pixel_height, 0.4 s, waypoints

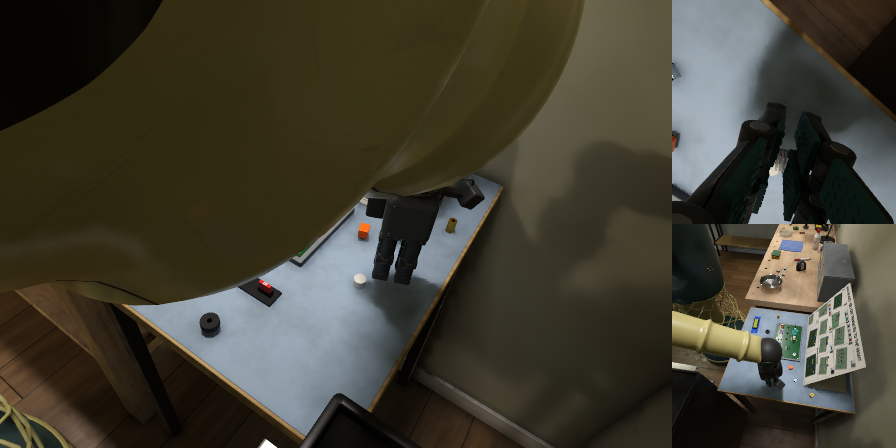R 116 437 378, 1 100 1, -18 1 -98, 11. Base. Camera 494, 6 70 72, 100 -9 0

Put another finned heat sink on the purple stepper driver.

R304217060500525500489 B500500500
